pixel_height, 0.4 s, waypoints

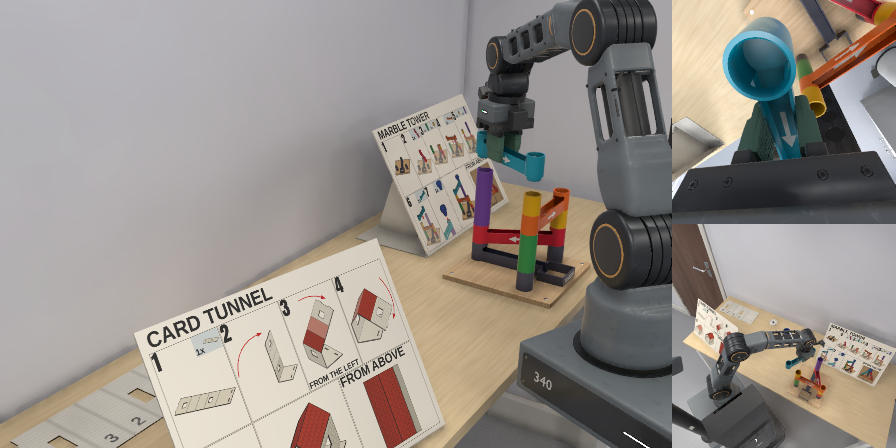R 320 482 1543, 0 100 -1, 91 0 42, 24. Base. Camera 765, 0 38 93, 100 0 0

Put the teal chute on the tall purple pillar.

R502156268500499500477
